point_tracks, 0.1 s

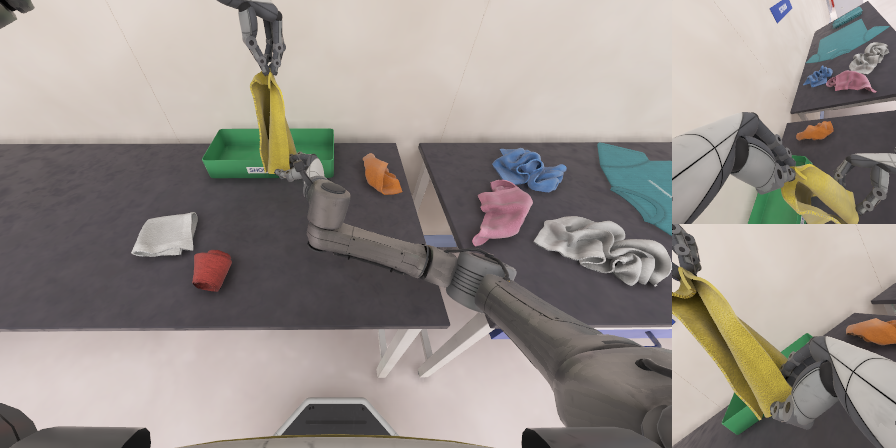R -137 -151 672, -84 -14 53, 48 -66 58, 27, tips 15 29 134, 25 72 136, 7 73 136, -11 73 131. L -143 -335 537, 0 66 75, -79 47 -41, 0, tips 17 -42 134, 25 -56 136, 9 -57 136, -11 -51 131. Base. Head 0 49. Camera 592, 0 -66 -75
0: (319.6, 167.1, 0.608)
1: (278.1, 171.1, 0.659)
2: (288.7, 161.6, 0.686)
3: (0.015, 0.029, 0.134)
4: (0.025, 0.072, 0.136)
5: (0.007, 0.073, 0.136)
6: (-0.011, 0.073, 0.131)
10: (254.4, -10.4, 0.447)
11: (263.8, 66.9, 0.533)
12: (272.2, 64.9, 0.541)
13: (0.017, -0.042, 0.134)
14: (0.025, -0.056, 0.136)
15: (0.009, -0.057, 0.136)
16: (-0.011, -0.051, 0.131)
base: (0.000, 0.000, 0.000)
head: (0.001, 0.850)

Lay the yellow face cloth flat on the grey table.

0: (319.6, 167.1, 0.608)
1: (279.3, 170.0, 0.661)
2: (287.6, 162.6, 0.683)
3: (0.016, 0.034, 0.134)
4: (0.025, 0.066, 0.136)
5: (0.007, 0.067, 0.136)
6: (-0.011, 0.068, 0.131)
10: (254.5, -10.5, 0.447)
11: (263.9, 66.8, 0.533)
12: (272.3, 64.9, 0.541)
13: (0.023, -0.084, 0.110)
14: (0.020, -0.032, 0.123)
15: (0.005, -0.042, 0.128)
16: (-0.011, -0.051, 0.132)
head: (0.002, 0.849)
